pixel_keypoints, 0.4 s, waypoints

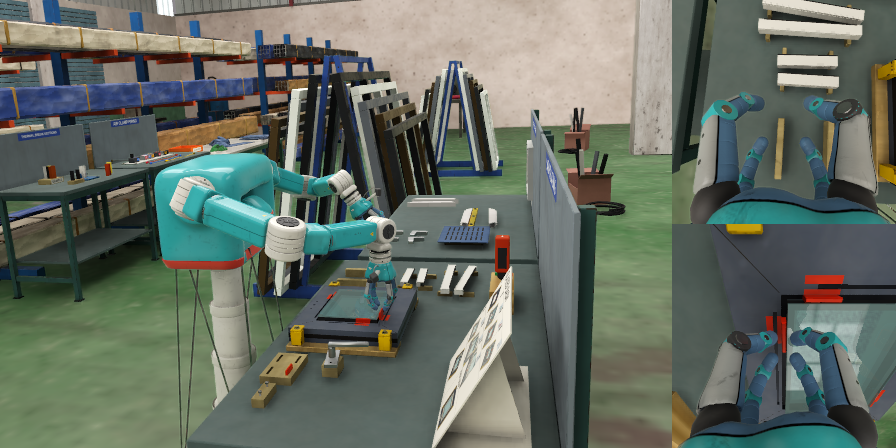R 126 223 1778, 4 97 23, -50 -18 85, 24, tips 0 -19 123, 19 0 123, 0 18 123, -19 0 123. L 146 22 2270, 61 79 5, 40 -25 -88, 60, tips 0 37 123, 37 0 123, 0 -36 123, -37 0 123. Base. Camera 712, -5 -97 -22

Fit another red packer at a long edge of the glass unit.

R542555500549621498539614502t500500500i501500500m500500500r500500500 L519468500546503498534512502t500500500i500500500m500500500r500500500 B500500500
